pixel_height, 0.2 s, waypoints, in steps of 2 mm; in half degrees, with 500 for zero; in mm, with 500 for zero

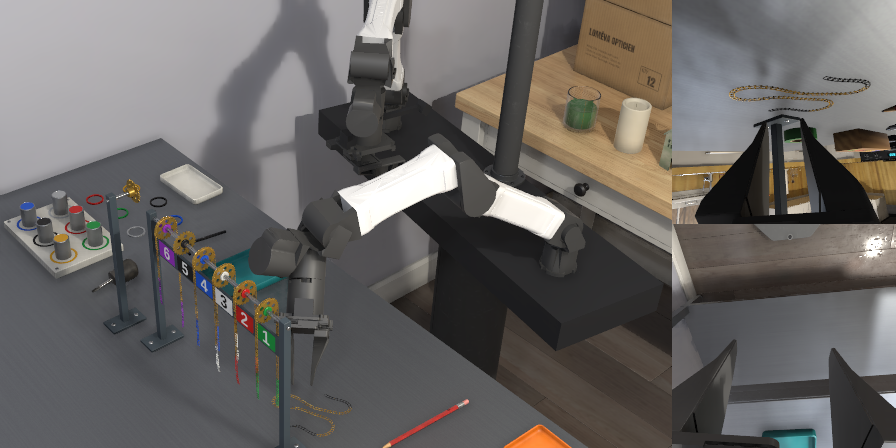R 119 1029 1656, -3 100 -3, 50 -1 -87, 75. L -20 1090 1156, -3 70 -72, 100 0 -4, 26. Camera 1982, 2 57 82, 100 -3 0

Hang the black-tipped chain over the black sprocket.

R381175476 L300379444500500501501
